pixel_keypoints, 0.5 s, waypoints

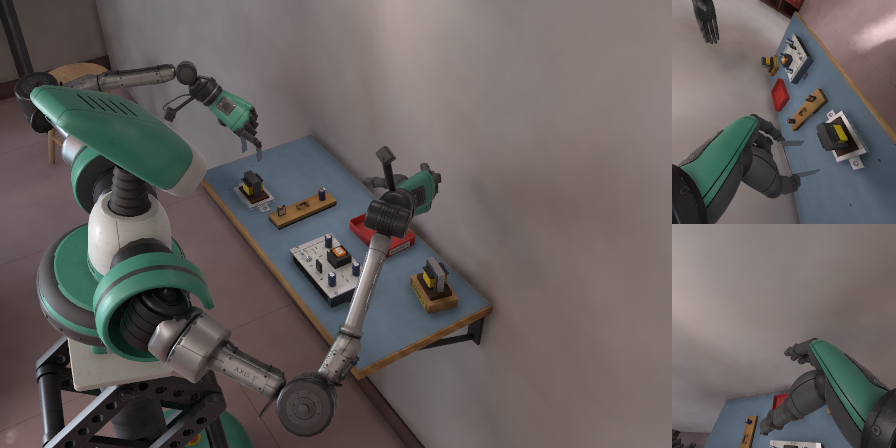R 118 -93 1456, -33 -25 91, 94 -22 28, 96, tips 15 -12 123, 21 106 124, 4 106 125, -13 107 122, -28 104 102. L -216 -211 1882, 35 43 83, -71 -45 53, 35, tips 15 -13 125, 15 -81 125, 6 -45 63, -10 -42 56, -22 -42 51. Base. Camera 1205, -1 -76 -64

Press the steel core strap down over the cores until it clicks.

R587446500 L386349495408385490416397492t501479497i503521497m500500500r500500500l500500500 B500500500
